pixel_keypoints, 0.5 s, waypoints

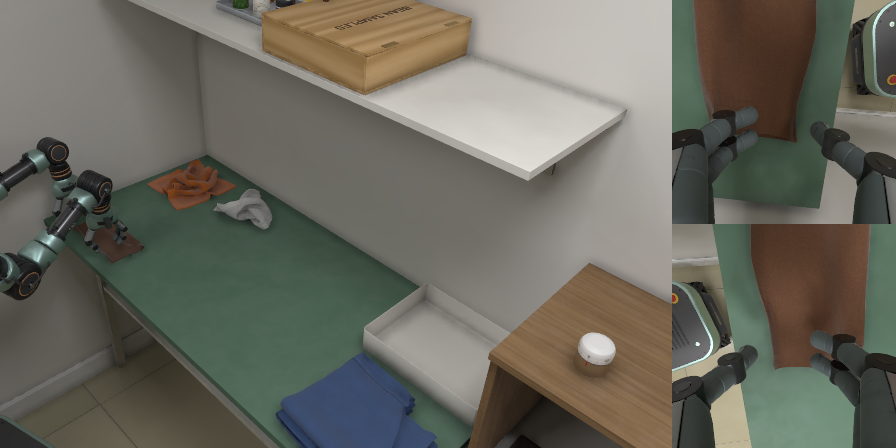R -683 58 1927, -10 70 71, 73 -43 53, 47, tips 0 -33 145, 12 31 147, -12 32 147. L -813 -21 2030, 10 84 54, -69 45 -56, 47, tips 0 33 145, 12 -31 147, -12 -32 146. Base. Camera 1243, 4 -81 -58

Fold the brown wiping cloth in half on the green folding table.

R270485505264536503286520505t500500500i500500500m500500500 L234440504237495505254483503t500500500i500500500m500500500 B503499500
